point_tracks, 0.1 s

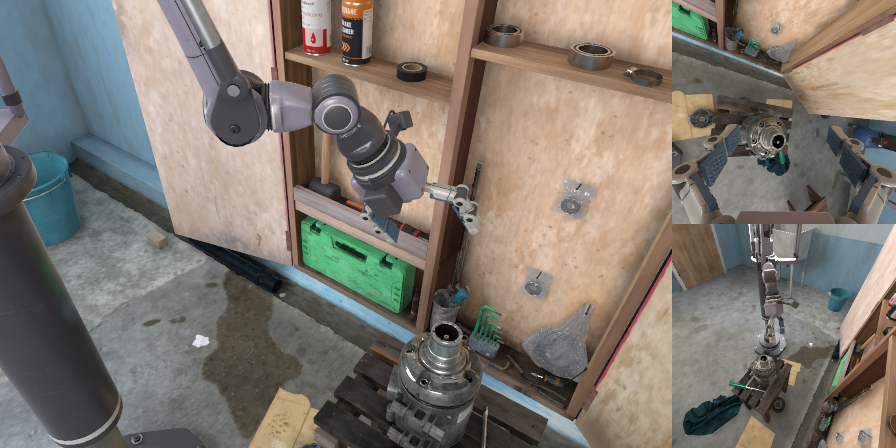R 130 12 654, 55 58 60, 79 -12 -60, 106. Camera 1197, 0 -78 -63
0: (388.8, 174.9, 0.581)
1: (391.9, 236.8, 0.692)
2: (477.7, 226.5, 0.616)

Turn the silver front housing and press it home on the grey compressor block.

0: (403.8, 211.7, 0.575)
1: (407.1, 273.6, 0.680)
2: (495.1, 265.0, 0.601)
